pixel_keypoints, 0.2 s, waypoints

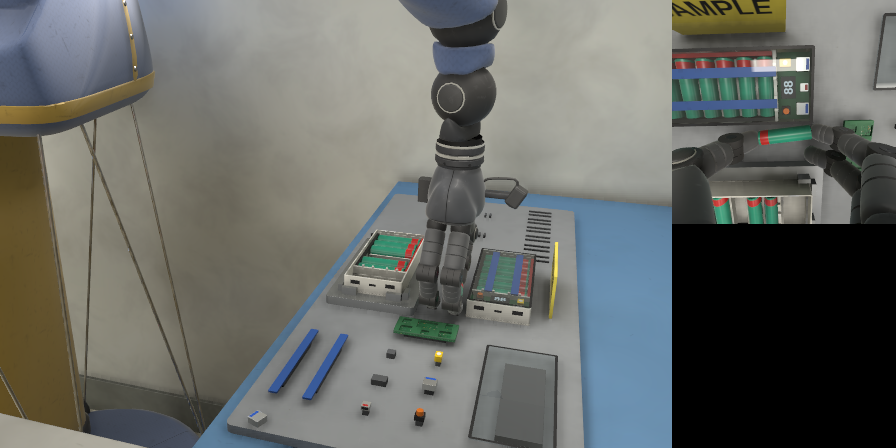R 154 89 897, 0 93 36, -39 33 -86, 58, tips 0 -41 169, 15 41 170, -15 37 169. Base. Camera 433, 0 -93 -36

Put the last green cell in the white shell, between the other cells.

R618470499618582492607611507t500503499i500496499m500500500 B500500500
